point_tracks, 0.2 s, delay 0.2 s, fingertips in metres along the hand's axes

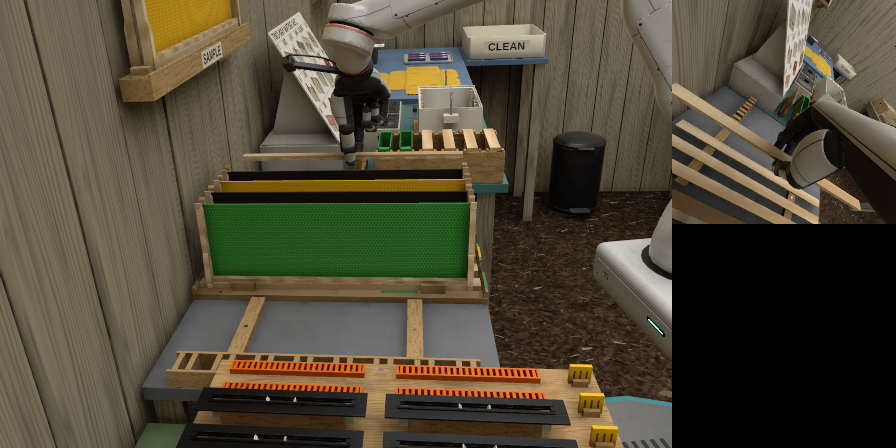R 31 -145 1254, 5 91 41, 11 -42 90, 14, tips 21 49 176, 34 84 178, 9 84 177, -14 60 80, -31 60 72. Base. Camera 537, -5 -91 -42
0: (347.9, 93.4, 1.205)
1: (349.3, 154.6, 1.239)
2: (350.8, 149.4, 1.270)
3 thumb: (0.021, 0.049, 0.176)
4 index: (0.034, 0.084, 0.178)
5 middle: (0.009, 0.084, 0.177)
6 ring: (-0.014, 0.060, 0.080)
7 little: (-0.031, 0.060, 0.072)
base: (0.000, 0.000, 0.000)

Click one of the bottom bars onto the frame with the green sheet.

0: (342.4, 72.1, 1.116)
1: (344.9, 137.7, 1.156)
2: (345.9, 134.7, 1.174)
3 thumb: (0.023, 0.065, 0.170)
4 index: (0.032, 0.075, 0.175)
5 middle: (0.008, 0.077, 0.174)
6 ring: (-0.015, 0.060, 0.079)
7 little: (-0.030, 0.059, 0.072)
